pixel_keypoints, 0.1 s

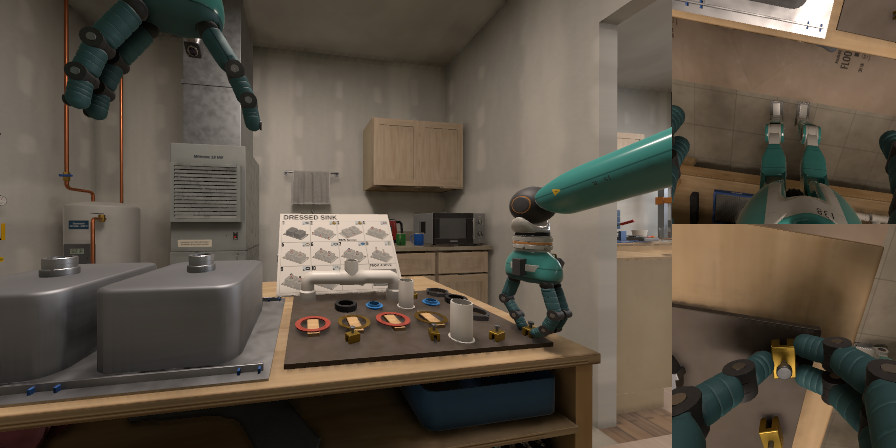R 379 198 444, -1 100 0, 34 1 -94, 12, tips 0 -15 145, 12 14 146, -12 14 146. L -166 -121 238, 0 100 0, 96 0 27, 126, tips 0 75 145, 12 -74 147, -12 -74 147. Base. Head -16 0. Camera 229, 0 -100 0

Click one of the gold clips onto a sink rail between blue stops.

R692551497686640485698646510t500506498i500496499m500496499
